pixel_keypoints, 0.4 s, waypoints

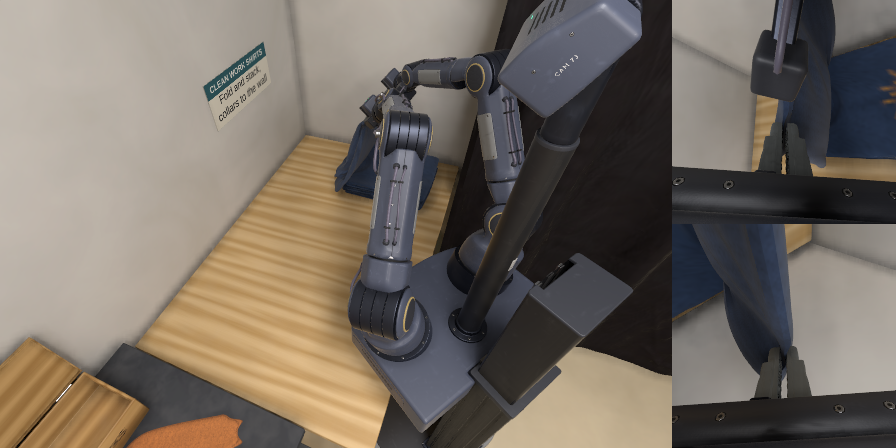R 185 -462 1284, -25 -6 97, -72 -66 -23, 5. L 109 -342 1181, -22 -10 97, 72 66 23, 4. Base. Camera 980, -5 -67 -74

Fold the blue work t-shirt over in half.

R554269475540286474538281474 L532309472519322472516316472 B500500500
